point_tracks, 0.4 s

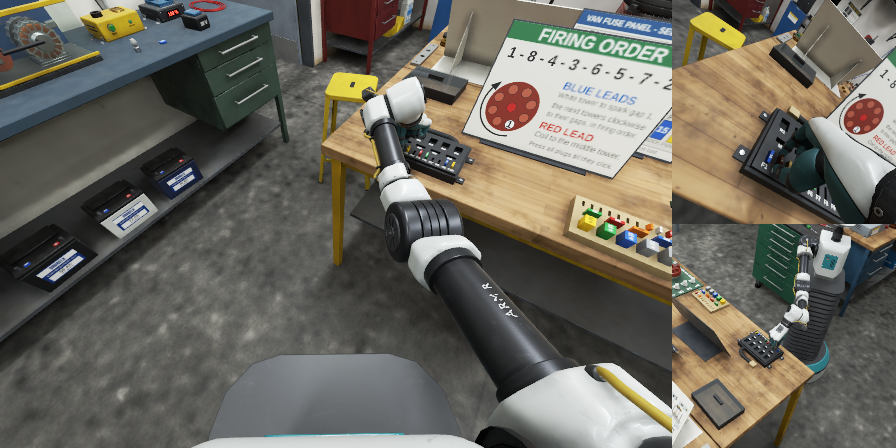R 197 -234 765, 2 55 83, 54 -70 46, 4, tips 15 34 123, 16 61 125, 7 45 63, -10 43 56, -22 41 51. Base. Camera 531, 0 -59 -81
0: (411.2, 105.3, 0.665)
1: (400.4, 145.6, 0.759)
2: (403.8, 141.1, 0.770)
3: (0.015, 0.034, 0.123)
4: (0.016, 0.061, 0.125)
5: (0.007, 0.045, 0.063)
6: (-0.010, 0.043, 0.056)
7: (-0.022, 0.041, 0.051)
base: (0.000, 0.000, 0.000)

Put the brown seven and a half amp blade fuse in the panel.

0: (410.1, 108.9, 0.671)
1: (399.7, 148.3, 0.766)
2: (402.6, 144.5, 0.775)
3: (0.020, 0.071, 0.105)
4: (0.024, 0.022, 0.103)
7: (-0.021, 0.041, 0.051)
